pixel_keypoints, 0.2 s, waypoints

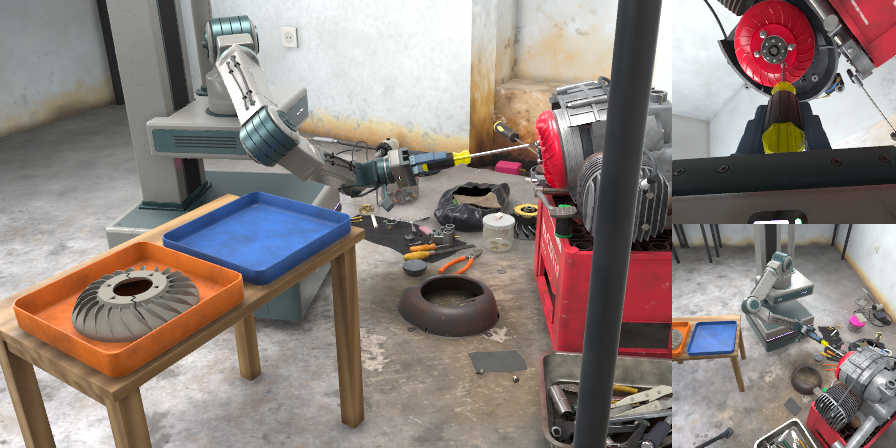R 252 -150 1680, 96 -17 -21, 26 40 88, 31. Base. Camera 952, -6 -91 -42

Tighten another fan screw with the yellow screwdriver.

R553418500601398503604411497 B500500500
